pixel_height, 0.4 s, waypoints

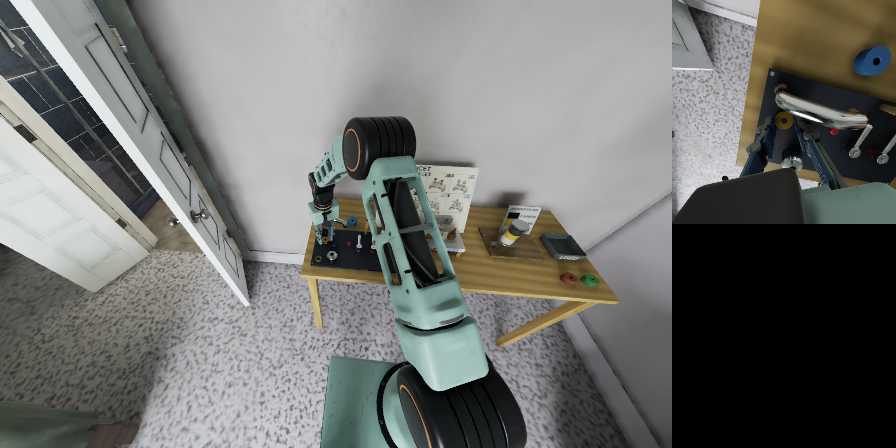R -43 703 557, 0 100 1, 91 0 42, 31. Base. Camera 739, 0 75 67, 100 0 0

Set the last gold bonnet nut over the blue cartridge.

R349233092499454500490 B500500500
